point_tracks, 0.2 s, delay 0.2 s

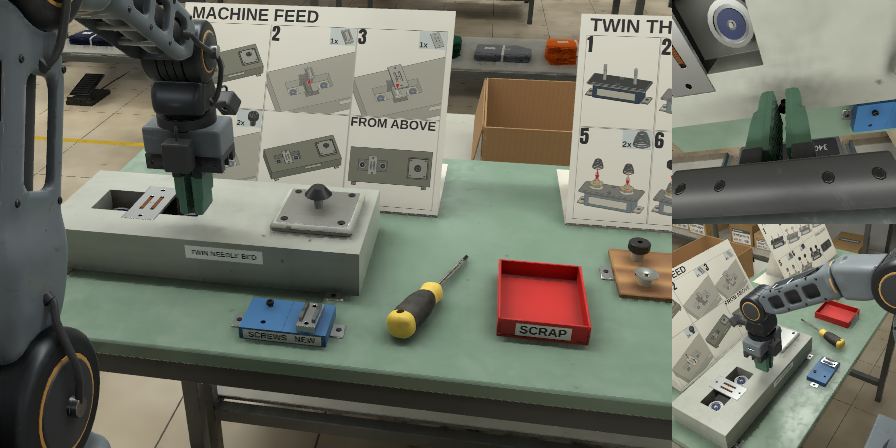R -175 -31 937, 1 88 48, 98 8 -17, 8. Base. Camera 516, -1 -88 -48
0: (184.8, 106.9, 0.879)
1: (184.6, 197.7, 0.939)
2: (205.7, 199.3, 0.934)
base: (0.000, 0.000, 0.000)

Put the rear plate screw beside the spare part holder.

0: (219.1, 131.7, 0.806)
1: (220.0, 229.0, 0.865)
2: (236.6, 230.3, 0.861)
